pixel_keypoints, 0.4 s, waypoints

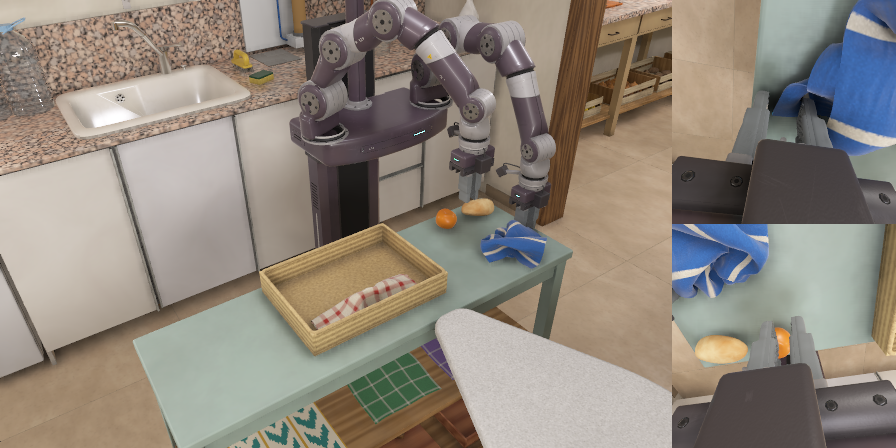R 319 -71 1339, 4 84 55, -85 32 -41, 15. L 499 4 1470, 5 84 55, -85 32 -42, 29. Base. Camera 844, -5 -84 -55

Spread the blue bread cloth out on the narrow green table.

R635387500 L692443501683504505689500497 B500500500
